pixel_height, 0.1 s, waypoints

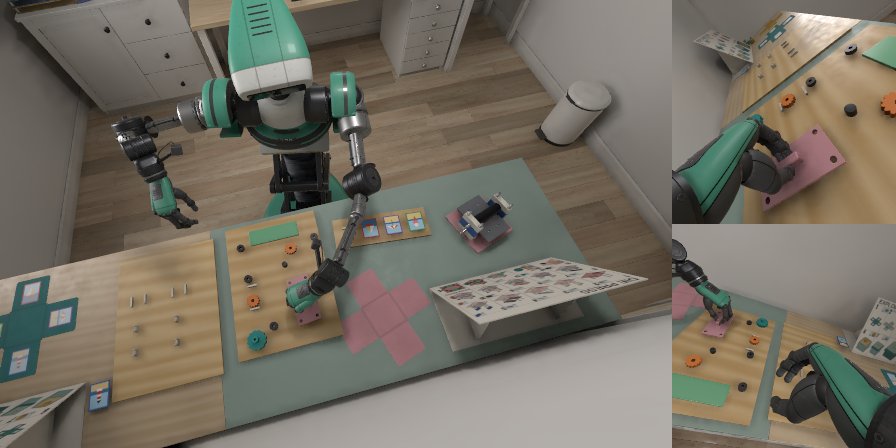R -446 810 426, 31 95 2, 3 1 -100, 28, tips 15 25 125, 24 68 125, 6 68 125, -10 40 66, -21 39 59. L -139 978 221, 0 100 0, 95 0 32, 8, tips 15 -35 124, 23 -58 125, 6 -58 125, -10 -41 58, -21 -41 53. Base. Camera 1021, -3 90 43, 100 4 0

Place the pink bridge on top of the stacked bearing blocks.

R192214212500500499501t500499500r500500500l500500500 L302293072500500500492t502476490i498512496m499511495r500500499l500499499 B500500500
